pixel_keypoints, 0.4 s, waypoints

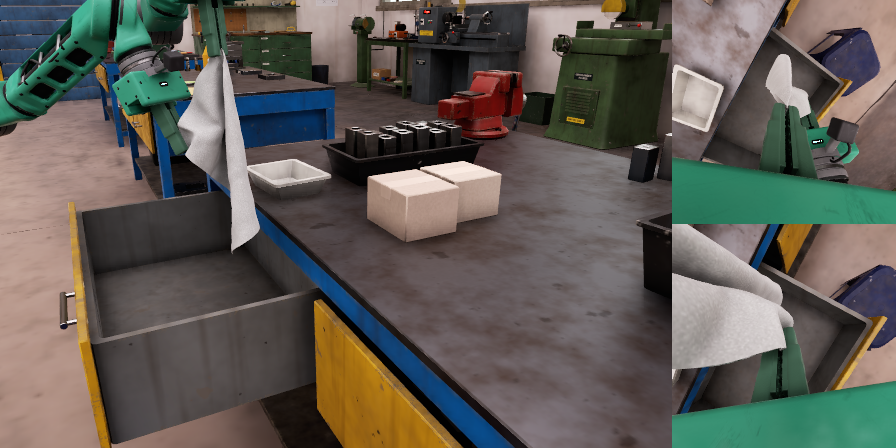R -240 -110 871, 43 89 14, -37 32 -87, 2. L -183 -255 844, 11 97 22, -70 23 -67, 2. Base. Camera 603, -1 -93 -36

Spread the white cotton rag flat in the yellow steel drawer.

R303311476343413493340416496 L377176513381296517395294520 B500500500
